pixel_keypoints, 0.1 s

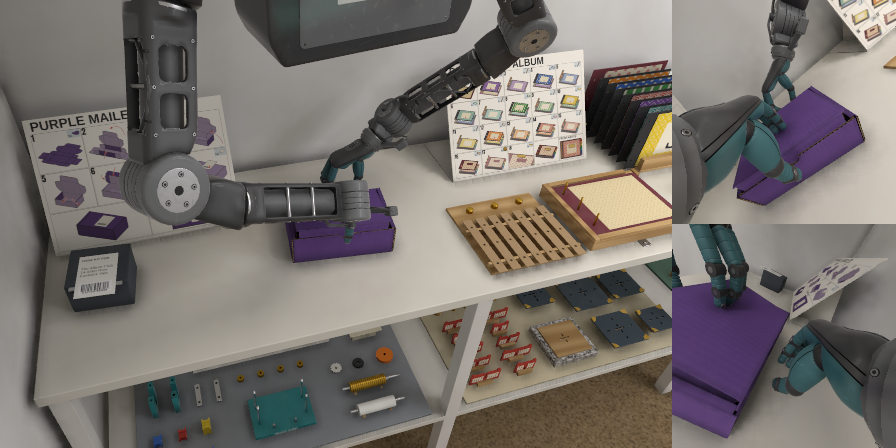R 13 -77 1395, -15 88 45, -96 -2 -28, 26, tips 15 27 124, 21 67 126, 4 68 125, -12 68 122. L 21 -3 1236, -5 62 79, 10 78 -61, 70, tips 15 -5 125, 21 -90 126, 4 -91 125, -12 -90 122. Base. Camera 908, 3 -75 -66

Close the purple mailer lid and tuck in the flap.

R512384500514453501494452499t500500500i500500500 L513446495512527494506475497t500504500i500498500m500499500r500498500 B500500500
